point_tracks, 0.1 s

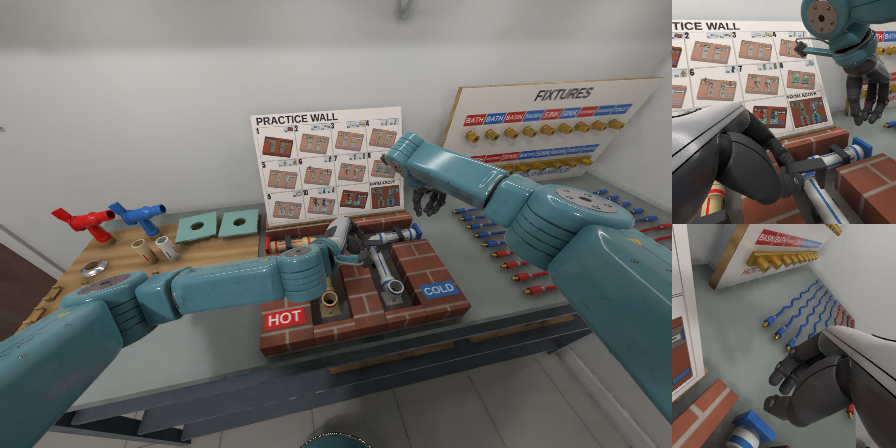R 251 -36 639, 3 74 67, 96 -21 19, 11, tips 16 34 124, 24 60 125, 7 60 125. L 65 45 528, 63 33 71, 17 83 -54, 4, tips 15 -33 124, 16 -60 125, 7 -44 65. Base. Head 0 43. Camera 508, 0 -73 -68
0: (434.3, 173.1, 0.558)
1: (418.0, 211.6, 0.636)
2: (427.7, 209.4, 0.642)
3: (0.016, 0.034, 0.124)
4: (0.024, 0.060, 0.125)
5: (0.007, 0.060, 0.125)
10: (329.8, 225.7, 0.444)
11: (363.8, 246.5, 0.522)
12: (361.4, 237.6, 0.535)
13: (0.015, -0.033, 0.124)
14: (0.016, -0.060, 0.125)
15: (0.007, -0.044, 0.065)
base: (0.000, 0.000, 0.000)
head: (-0.002, 0.751)

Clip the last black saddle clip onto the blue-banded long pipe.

0: (433.8, 173.0, 0.558)
1: (417.6, 211.5, 0.636)
2: (427.4, 209.4, 0.642)
4: (0.024, 0.060, 0.126)
10: (329.1, 225.9, 0.444)
11: (363.1, 245.8, 0.523)
12: (361.1, 238.4, 0.534)
13: (0.016, -0.040, 0.122)
14: (0.017, -0.053, 0.123)
base: (0.005, -0.028, 0.013)
